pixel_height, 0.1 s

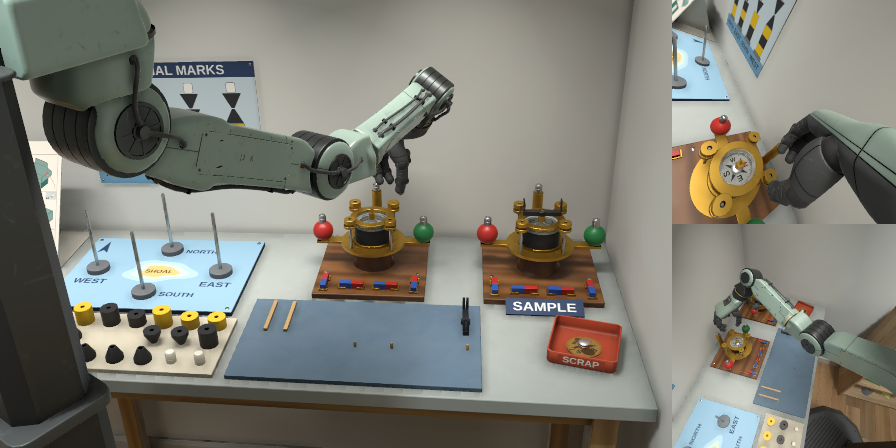R 81 685 1513, 0 100 0, -46 0 89, 42, tips 19 25 149, 30 89 150, 8 83 150, -13 48 80. Base. Camera 878, -3 46 89, 100 6 0

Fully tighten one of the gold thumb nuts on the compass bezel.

R392184181500496500492t501507499i500494500m500496499r500500499 B500500500
